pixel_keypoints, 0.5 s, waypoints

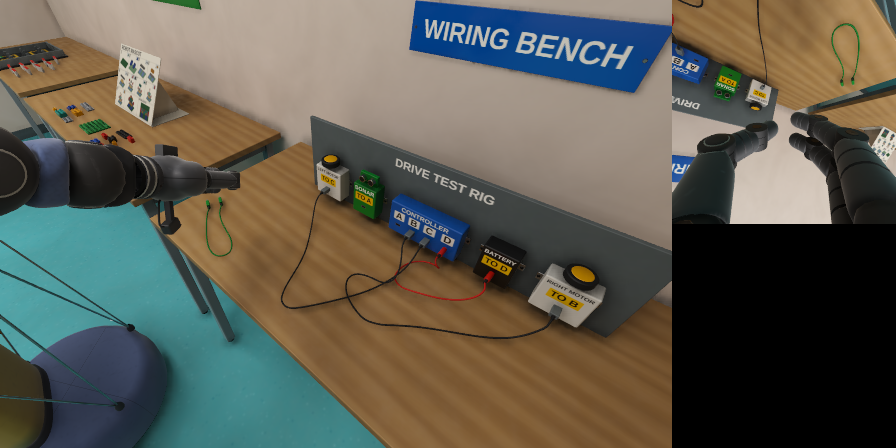R -227 -85 618, 23 -11 97, -97 -4 23, 15, tips 0 -19 177, 15 18 178, -15 18 178. Base. Camera 648, -1 -74 -67

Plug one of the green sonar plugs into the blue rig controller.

R351425778379434744363432728i500500500m500500500 B500500500
